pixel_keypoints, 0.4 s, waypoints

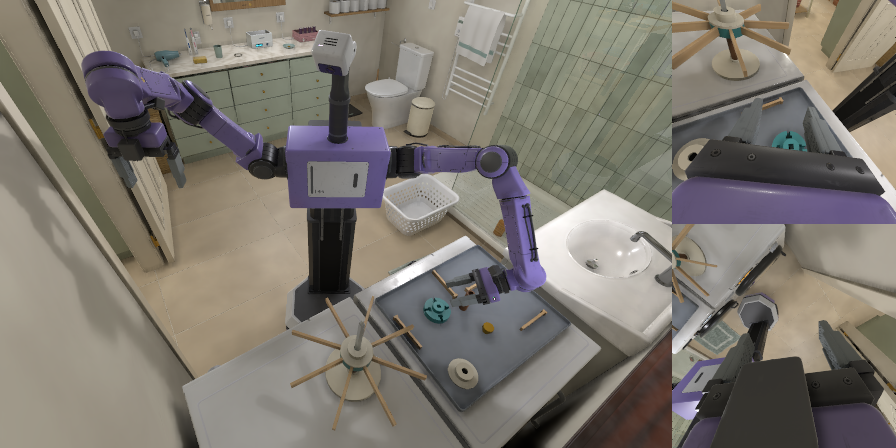R -387 -95 703, -4 71 70, -100 0 -6, 94. L 356 211 999, -89 30 34, 4 -70 72, 58. Base. Camera 1022, 4 -71 -70

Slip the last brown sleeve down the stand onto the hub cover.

R298357500 L673578580632581584638611589 B500500500
